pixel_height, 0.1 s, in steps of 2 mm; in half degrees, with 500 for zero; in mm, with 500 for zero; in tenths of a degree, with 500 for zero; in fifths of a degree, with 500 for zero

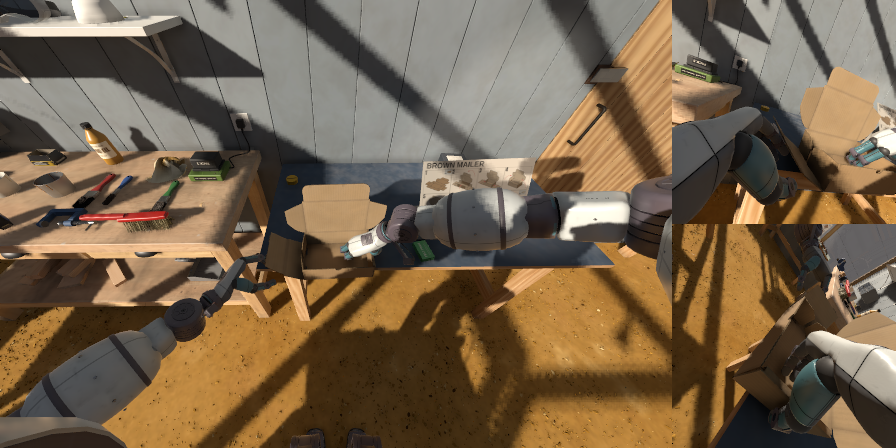R 95 688 461, 8 93 35, -99 11 -5, 59, tips 21 17 153, 28 97 154, 6 96 155. L -219 668 372, 78 54 30, 18 26 -95, 40, tips 21 -28 153, 30 -88 154, 6 -88 154. Base. Head 0 49. Camera 1517, 0 75 66, 100 0 0

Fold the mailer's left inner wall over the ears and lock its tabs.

R362255407500500495499t500502500i502503501m500499500 L270268431506517517501t500500500i500500501 B500500500 E501500
